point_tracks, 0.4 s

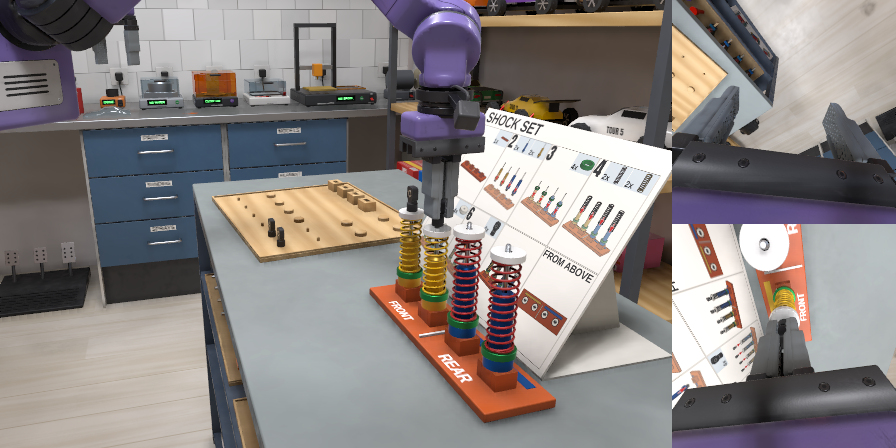R 134 -22 779, 1 95 32, -95 11 -29, 8. L -494 -372 1353, 0 95 31, -86 -15 48, 94. Base. Camera 1220, 0 -95 -31
0: (442.2, 113.3, 0.741)
1: (447.4, 205.1, 0.783)
2: (427.9, 207.2, 0.775)
10: (109.7, 1.6, 1.316)
11: (99.0, 57.7, 1.380)
12: (133.9, 58.8, 1.326)
base: (0.000, 0.000, 0.000)

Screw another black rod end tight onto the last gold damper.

0: (443.0, 112.7, 0.740)
1: (445.8, 206.5, 0.775)
2: (430.4, 205.1, 0.781)
